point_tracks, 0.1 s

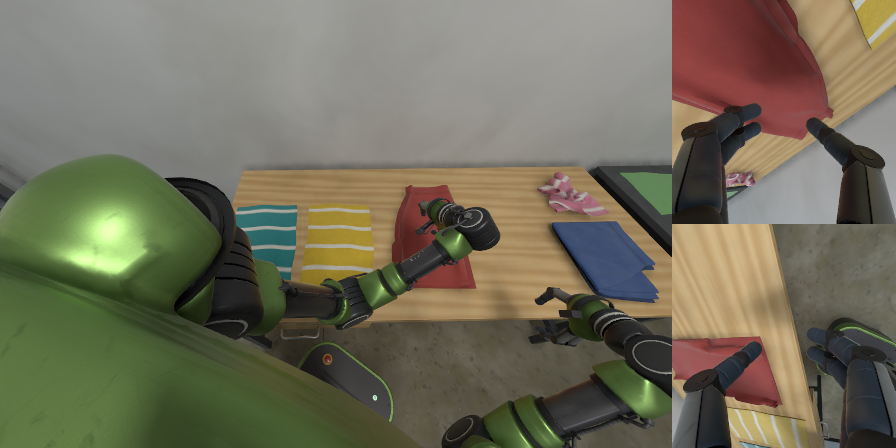R 526 232 567, 6 36 93, -14 93 -35, 49, tips 0 -34 146, 12 33 147, -12 33 147. L 307 -8 727, 16 17 97, -54 -81 23, 49, tips 0 34 146, 12 -33 147, -12 -33 147. Base. Head 34 54. Camera 1559, 0 -58 -81
0: (590.5, 315.9, 0.455)
1: (540.3, 300.2, 0.579)
2: (545.3, 329.5, 0.555)
3: (0.000, -0.034, 0.146)
4: (0.012, 0.033, 0.147)
5: (-0.012, 0.033, 0.147)
10: (440.5, 212.6, 0.610)
11: (422.8, 212.1, 0.735)
12: (436.5, 229.3, 0.719)
13: (0.000, 0.034, 0.146)
14: (0.012, -0.033, 0.147)
15: (-0.012, -0.033, 0.147)
base: (0.000, 0.000, 0.000)
head: (0.601, 0.949)

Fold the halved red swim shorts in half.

0: (590.6, 316.1, 0.454)
1: (540.3, 300.2, 0.578)
2: (545.4, 329.8, 0.554)
10: (451.5, 216.3, 0.603)
11: (433.0, 215.1, 0.727)
12: (446.4, 233.2, 0.710)
base: (-0.003, -0.001, 0.035)
